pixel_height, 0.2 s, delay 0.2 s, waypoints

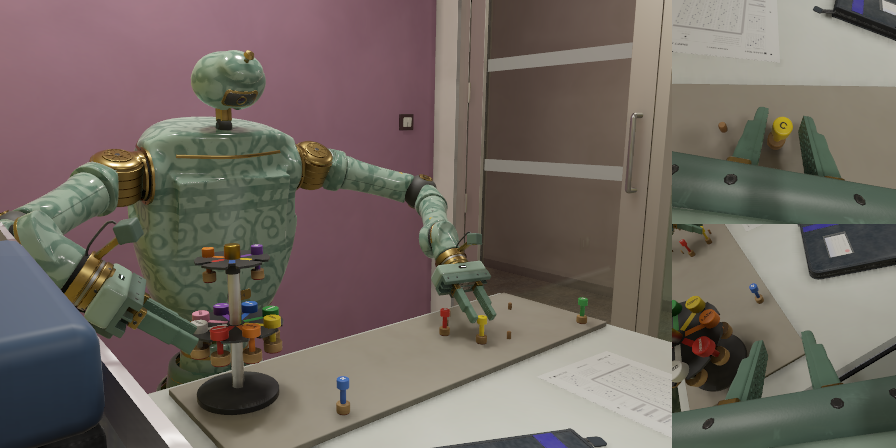R -195 266 685, 77 60 23, 28 0 -96, 36. L 289 386 1091, 29 59 -76, -93 0 -36, 33. Base. Camera 458, 0 18 98, 100 1 0

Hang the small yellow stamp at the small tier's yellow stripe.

R184335191500498500500 L480312076500500500483 B500500500
